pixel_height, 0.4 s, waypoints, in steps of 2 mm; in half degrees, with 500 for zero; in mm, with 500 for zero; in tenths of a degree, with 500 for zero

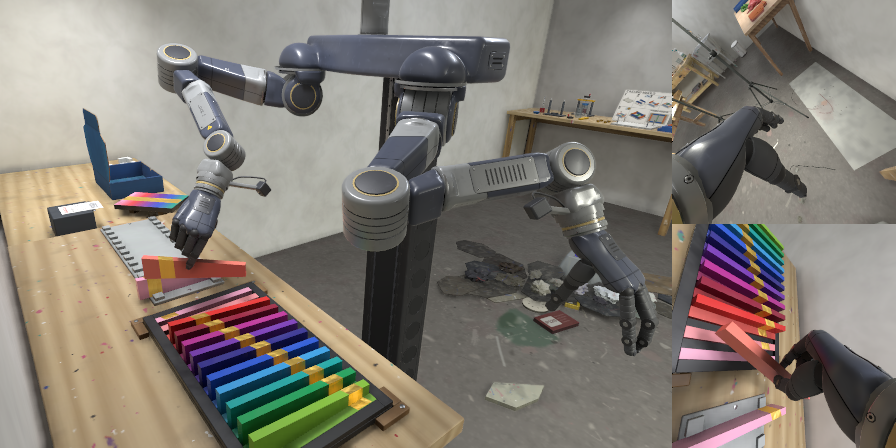R -280 408 770, -38 92 -3, 11 1 -99, 2, tips 15 35 124, 16 59 125, 7 45 63, -10 42 56, -22 42 51. L 392 372 535, -6 100 1, -60 -4 80, 96, tips 15 12 123, 21 -106 124, 4 -106 125, -13 -107 122, -28 -104 102. Base. Camera 1371, 1 38 92, 100 -3 0

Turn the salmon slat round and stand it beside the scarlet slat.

R207279475500442499498t501510497i501491497m500499501r500500500l500500500 L589323500 B500500500
